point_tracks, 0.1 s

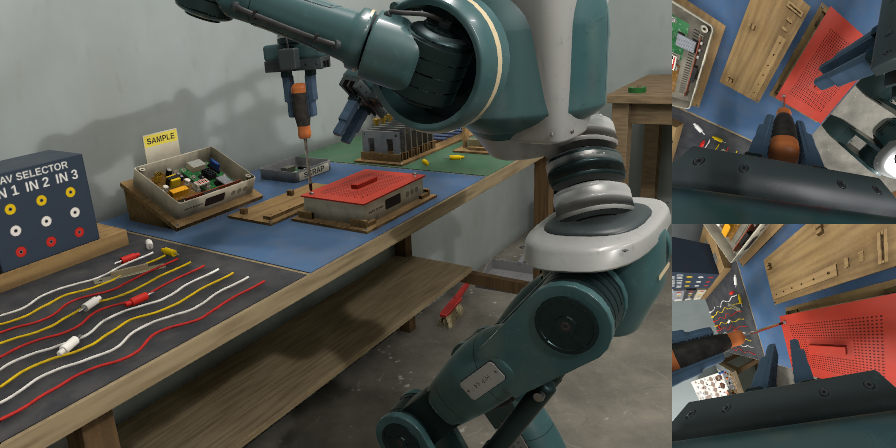R 15 -176 1263, -47 87 -14, 52 40 75, 19. L -62 -211 1198, 9 95 30, 94 2 -35, 29. Base. Camera 376, -8 -95 -31
0: (371.4, 80.9, 1.280)
1: (337.7, 127.5, 1.249)
2: (348.0, 137.6, 1.278)
10: (294.2, 42.1, 1.162)
11: (313.8, 108.5, 1.190)
12: (289.5, 109.7, 1.207)
base: (0.000, 0.000, 0.000)

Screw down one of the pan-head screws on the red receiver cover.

0: (371.3, 81.1, 1.280)
1: (337.7, 127.6, 1.249)
2: (347.9, 137.8, 1.278)
10: (294.7, 46.4, 1.165)
11: (307.2, 112.9, 1.198)
12: (297.0, 113.4, 1.204)
